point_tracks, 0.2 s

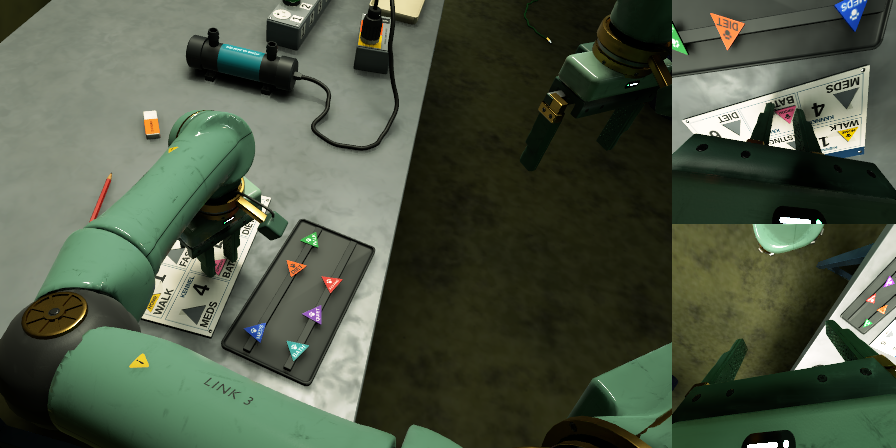R 277 -90 657, -12 64 76, -90 25 -35, 110. L -160 49 765, -12 64 76, -68 50 -53, 28. Camera 647, 12 -64 -76
0: (621.4, 58.3, 0.566)
1: (610.5, 136.1, 0.679)
2: (526.7, 158.0, 0.634)
10: (214.6, 200.2, 0.674)
11: (204.4, 268.2, 0.752)
12: (231.9, 249.5, 0.778)

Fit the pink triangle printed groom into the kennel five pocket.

0: (621.3, 58.2, 0.566)
1: (610.5, 136.0, 0.679)
2: (526.7, 157.8, 0.634)
10: (214.5, 200.3, 0.674)
11: (203.4, 268.8, 0.752)
12: (232.6, 249.1, 0.779)
